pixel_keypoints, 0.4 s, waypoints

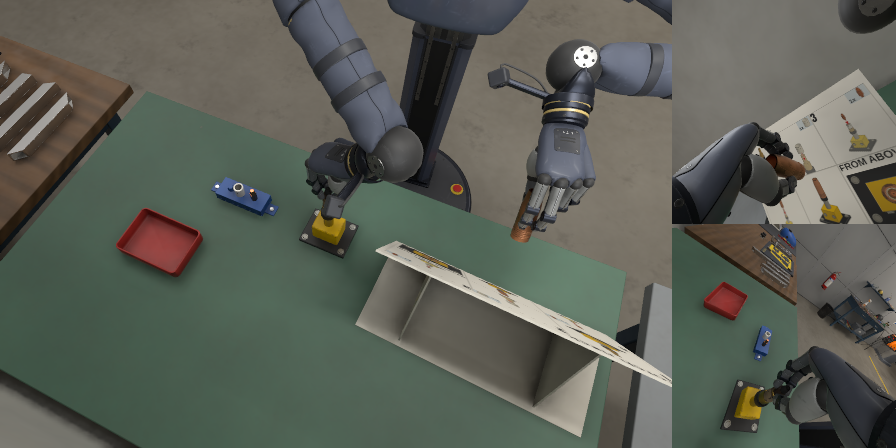R -13 -54 779, 0 45 89, -76 -58 29, 4, tips 15 35 124, 24 56 125, 5 52 124, -10 40 60, -21 39 55. L 288 -11 665, -10 81 57, 17 -55 81, 20, tips 14 -27 124, 24 -63 125, 6 -62 125, -10 -43 56, -22 -42 51. Camera 830, 0 -45 -89

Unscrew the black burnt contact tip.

R490391500496451504486453494t500515496i498492497m500496499r500501497l500500498 L721377497689480490692493509t502482495i498509497m500509496r499500500l501501501
